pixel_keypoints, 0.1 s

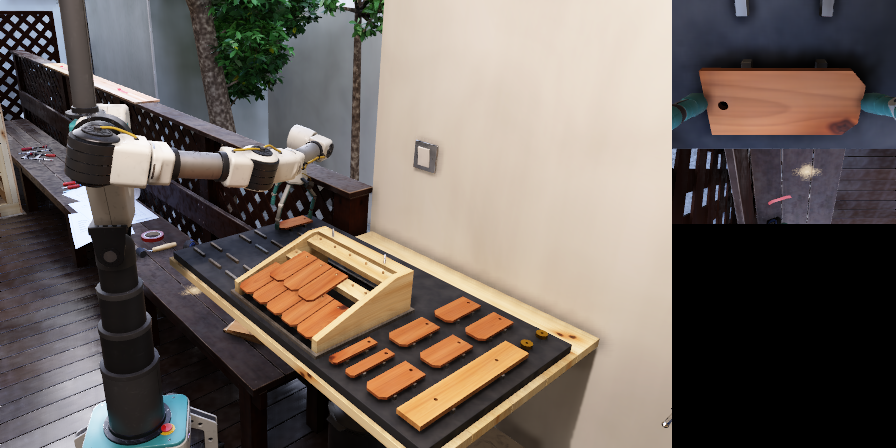R -166 -29 1878, -20 81 55, -97 -7 -24, 147, tips 0 -77 200, 66 39 200, -75 43 199. Base. Camera 764, 3 -92 -39

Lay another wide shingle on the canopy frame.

R456437497472484496428478498t500507501i492490501m500500500 B500500500
